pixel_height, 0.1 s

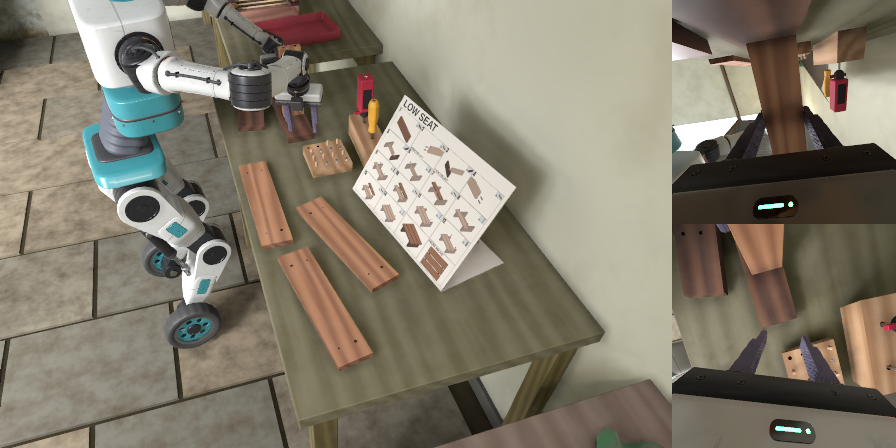R -97 919 1357, 3 96 29, 99 0 -11, 62. L -140 858 1518, 30 -3 -95, 95 0 30, 68. Base. Camera 998, 0 70 71, 100 0 0

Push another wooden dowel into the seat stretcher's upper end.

R315129081481499502460 L290081138503500501486 B500500500
